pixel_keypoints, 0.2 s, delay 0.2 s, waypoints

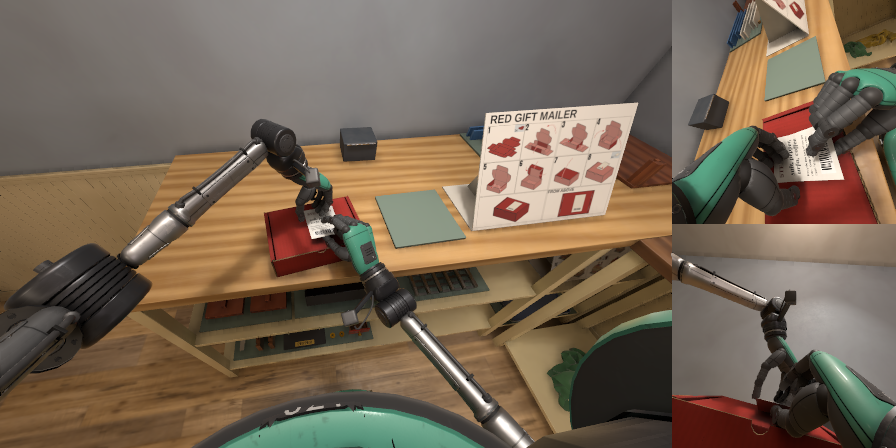R -23 10 559, -66 -32 67, 1 -90 -43, 14, tips 14 25 124, 15 64 125, 7 44 73, -10 42 64, -22 39 58. L -60 -25 605, -20 75 63, -76 29 -58, 41, tips 15 -19 124, 21 -75 125, 4 -75 125, -13 -75 122, -28 -77 109. Base. Head -9 47. Camera 530, 0 -66 -75

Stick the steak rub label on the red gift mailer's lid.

R528537503489513498489497503t502502501i500500500m500500501r500499501l500500501 L483420504463490499485478506t500499500i500496501m500500500r500500500l500500500 B500501500
